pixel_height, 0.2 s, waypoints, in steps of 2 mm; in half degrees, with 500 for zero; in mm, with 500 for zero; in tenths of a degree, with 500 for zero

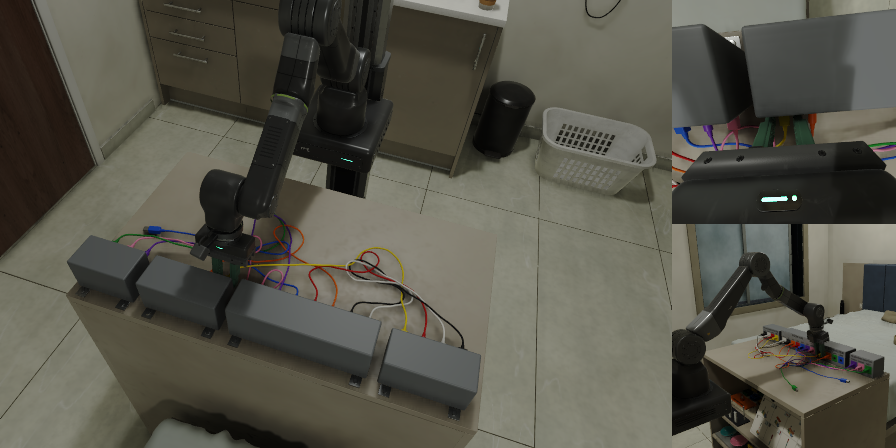R -172 844 600, -5 99 -16, -96 0 30, 25. Base. Camera 1739, 5 74 67, 100 -7 0

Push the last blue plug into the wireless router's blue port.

R223264459500501501500 B500500500
